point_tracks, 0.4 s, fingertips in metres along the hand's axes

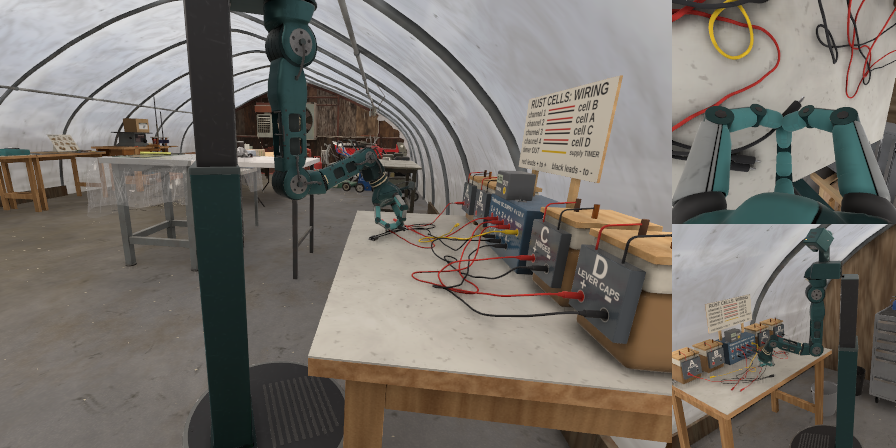R 197 11 1051, 30 90 -31, -52 -11 -85, 2, tips 0 -11 136, 6 3 133, -9 5 137. Base. Camera 327, 2 -97 -25
0: (384.5, 193.2, 1.088)
1: (399.2, 227.0, 1.060)
2: (396.7, 226.2, 1.042)
3 thumb: (0.000, -0.011, 0.136)
4 index: (0.006, 0.003, 0.133)
5 middle: (-0.009, 0.005, 0.137)
base: (0.000, 0.000, 0.000)

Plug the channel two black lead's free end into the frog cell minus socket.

0: (386.7, 185.6, 1.154)
1: (403.8, 216.0, 1.131)
2: (403.0, 215.0, 1.113)
3 thumb: (0.000, -0.004, 0.132)
4 index: (0.001, 0.001, 0.131)
5 middle: (-0.001, 0.000, 0.130)
